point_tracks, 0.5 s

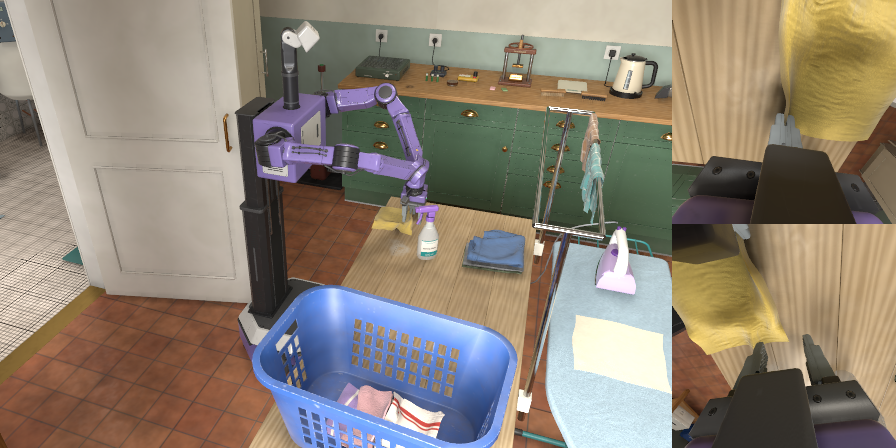R 304 -19 2240, 0 85 53, 94 17 -29, 52. L 328 -58 2391, -2 84 54, -94 -20 27, 2. Base. Camera 2032, -1 -85 -53
0: (413.3, 191.9, 2.177)
1: (402.4, 216.8, 2.250)
2: (420.1, 219.9, 2.230)
10: (414.8, 184.5, 2.326)
11: (409.5, 208.8, 2.394)
12: (414.6, 209.8, 2.388)
base: (0.000, 0.000, 0.000)

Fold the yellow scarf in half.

0: (410.4, 196.5, 2.189)
1: (399.5, 221.3, 2.261)
2: (417.4, 224.0, 2.243)
10: (414.9, 184.5, 2.326)
11: (409.8, 208.8, 2.394)
12: (414.4, 209.7, 2.388)
